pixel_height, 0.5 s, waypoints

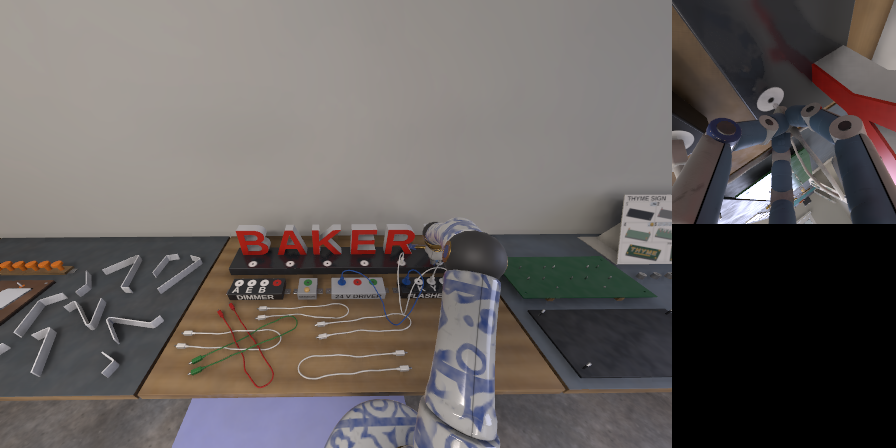R 422 636 667, 43 80 41, 60 -60 53, 1, tips 0 -3 143, 11 4 146, -11 3 146. Base. Camera 714, 0 58 82, 100 0 0

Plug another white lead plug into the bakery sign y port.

R438257075499500500512t500512492i474488482m527488481
